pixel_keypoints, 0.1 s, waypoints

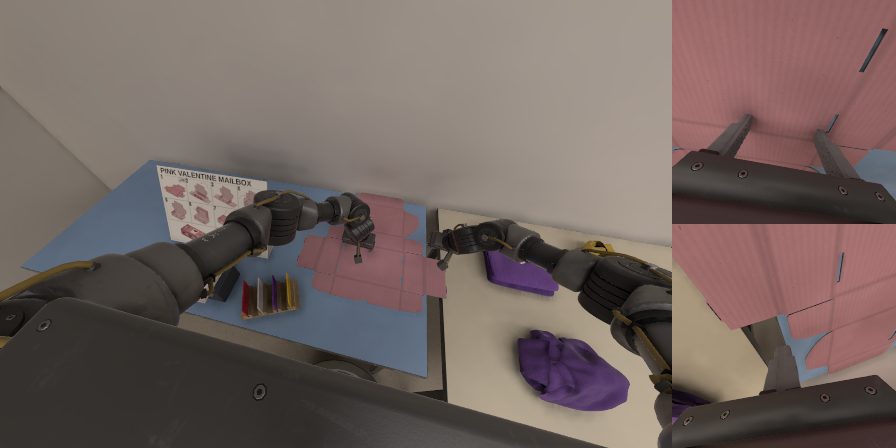R 367 81 850, -5 17 98, -95 -30 0, 0. L 89 87 892, 8 38 92, -95 -24 18, 86. Base. Camera 775, 0 -61 -79

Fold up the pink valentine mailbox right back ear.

R605529528595536523589533525 L522519510508527510535540507 B500500500
